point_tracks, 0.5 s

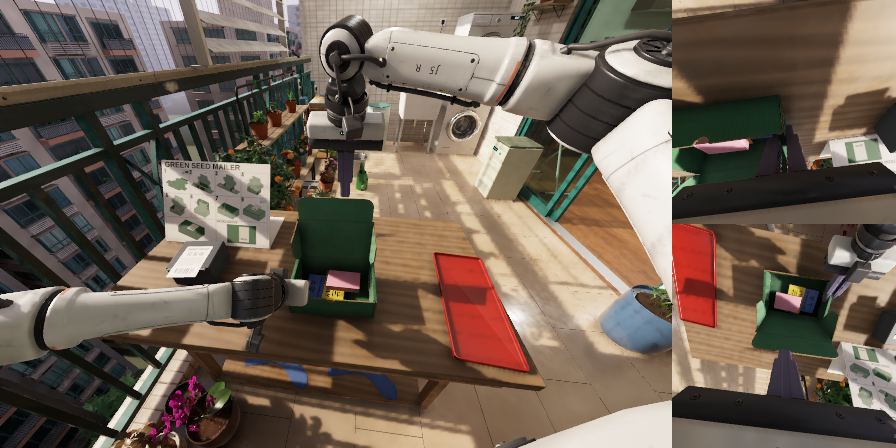R 21 -77 506, 2 61 79, -100 -5 6, 0. L -114 163 593, 5 20 98, -100 -5 6, 9. Base. Head -18 38. Camera 1363, 0 -79 -62
0: (344.9, 141.0, 0.411)
1: (348.7, 188.9, 0.505)
2: (339.8, 188.6, 0.507)
10: (278.7, 288.6, 0.475)
11: (286.8, 284.4, 0.594)
12: (297.5, 285.1, 0.592)
base: (0.000, 0.000, 0.000)
head: (-0.314, 0.665)

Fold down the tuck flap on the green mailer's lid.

0: (344.2, 147.5, 0.423)
1: (347.9, 192.9, 0.518)
2: (339.3, 192.5, 0.519)
10: (278.7, 294.7, 0.484)
11: (288.3, 289.9, 0.602)
12: (295.6, 290.4, 0.600)
head: (-0.312, 0.664)
